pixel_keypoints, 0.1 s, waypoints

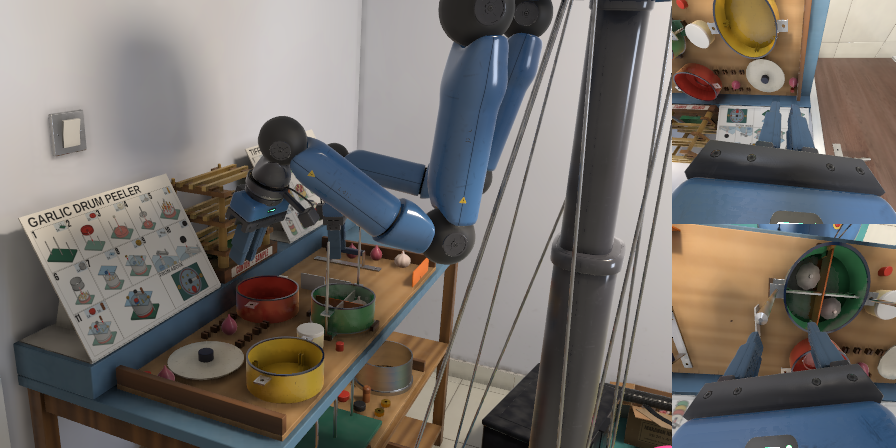R 4 62 1599, 4 97 26, -16 26 -95, 64. L -159 50 1113, -34 80 50, -60 22 -77, 14. Base. Camera 1480, 3 -95 -30

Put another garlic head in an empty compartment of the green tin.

R502461512509525511500539513 L427456500400546500414539500 B500500500
